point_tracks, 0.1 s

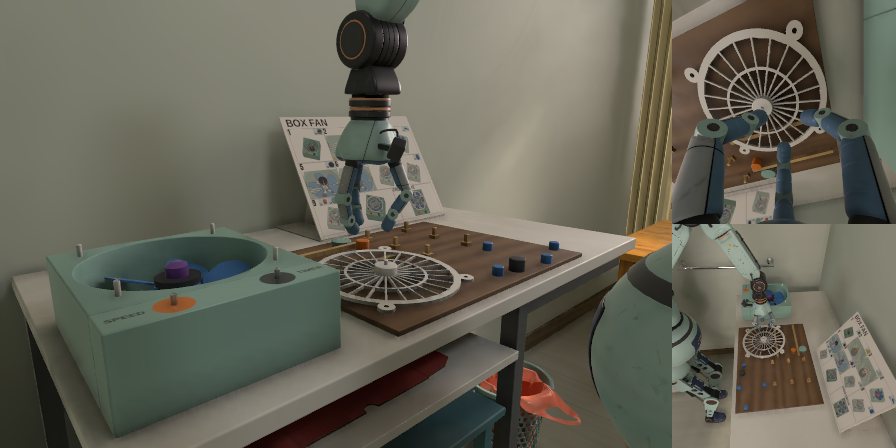R 46 -4 692, -1 97 25, -98 -6 17, 44, tips 0 -30 147, 26 15 147, -26 15 147. Base. Camera 255, -2 -98 -22
0: (367.9, 139.0, 0.662)
1: (386.8, 221.3, 0.686)
2: (344.3, 218.8, 0.697)
3: (0.000, -0.030, 0.147)
4: (0.026, 0.015, 0.147)
5: (-0.026, 0.015, 0.147)
base: (0.000, 0.000, 0.000)

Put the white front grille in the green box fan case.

0: (383.9, 148.5, 0.677)
1: (401.2, 227.1, 0.711)
2: (360.1, 227.5, 0.705)
